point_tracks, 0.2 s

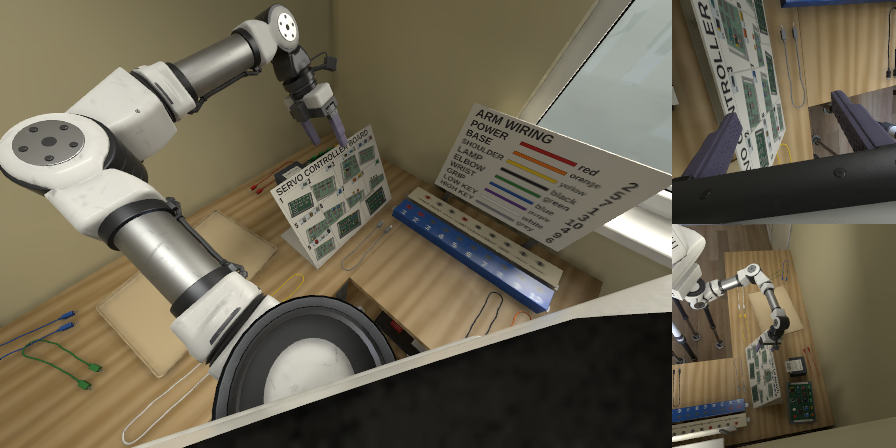R -19 -208 557, 40 60 69, 72 26 -65, 86. Base. Head -15 55. Camera 688, 0 -57 -82
0: (303.4, 90.5, 0.474)
1: (313.5, 138.9, 0.591)
2: (343.2, 139.8, 0.523)
base: (0.000, 0.000, 0.000)
head: (-0.262, 0.959)

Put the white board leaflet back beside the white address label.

0: (307.0, 93.0, 0.460)
1: (312.1, 141.5, 0.579)
2: (345.2, 145.6, 0.514)
base: (0.000, 0.000, 0.001)
